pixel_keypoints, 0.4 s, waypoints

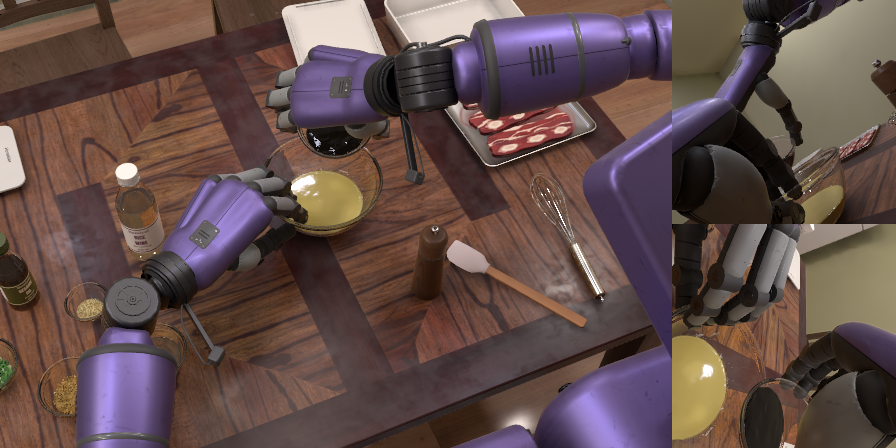R -1 -174 1566, 8 8 99, -99 -13 9, 126, tips 27 6 218, 37 158 219, 7 160 219, -22 155 213, -46 152 192. L -80 -2 1524, 47 -5 88, -43 86 28, 2, tips 26 -66 218, 36 -97 220, 7 -92 219, -22 -104 213, -48 -92 191. Camera 1306, 0 -60 -80

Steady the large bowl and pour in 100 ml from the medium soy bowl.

R491346498534361498461348498t499517500i500490500m500493500r500500500l499506498 L414503500451503500454490500t500491497i500508497m501503499r500502499l500500500
